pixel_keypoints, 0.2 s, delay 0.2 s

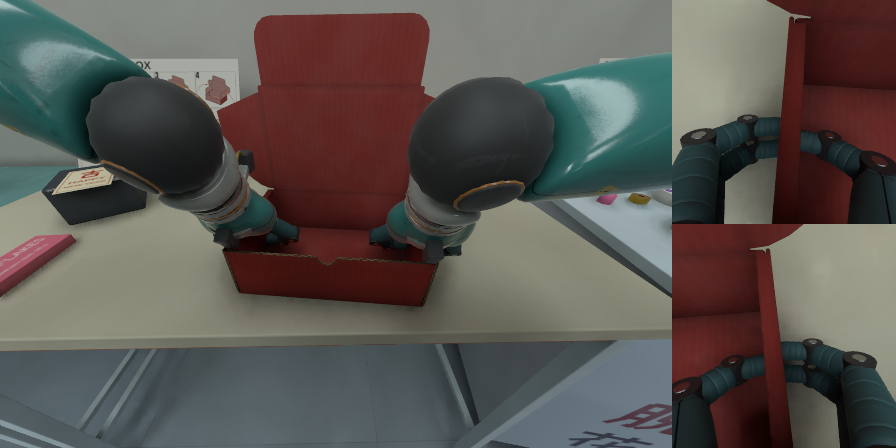R 123 35 350, 18 34 92, 98 1 -20, 4, tips 0 -20 128, 12 2 130, -12 2 130. L -120 27 371, -2 36 93, 100 7 -1, 6, tips 0 16 128, 12 -7 130, -12 -7 131. Base. Head 0 35. Camera 246, 0 -82 -57

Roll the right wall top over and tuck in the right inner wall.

R586506535567540524580541526t500503499i500495499m500494498 L400490521434529518423528518t500498499i500504499m500503499 B500500500
